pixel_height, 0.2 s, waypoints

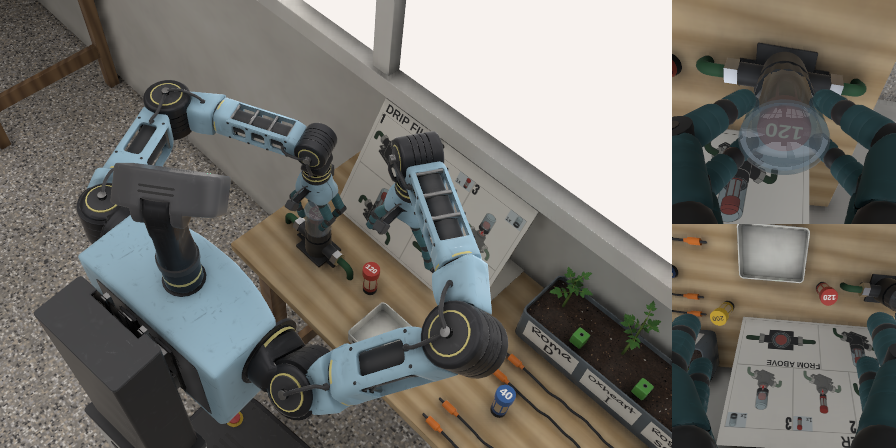R 129 1103 756, 0 100 0, -75 0 66, 112, tips 19 -66 131, 19 66 131, -19 66 131, -19 -66 131. L -34 1308 955, 0 100 0, -78 0 63, 38, tips 19 27 130, 19 -27 130, -19 -27 131, -19 28 131. Base. Camera 1444, 0 82 58, 100 0 0

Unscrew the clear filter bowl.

R405236342500500500500t500500500i500500500m500500500r500500500 L317212139500502500485t499489498i501518495m501519495r501481495 B500500500
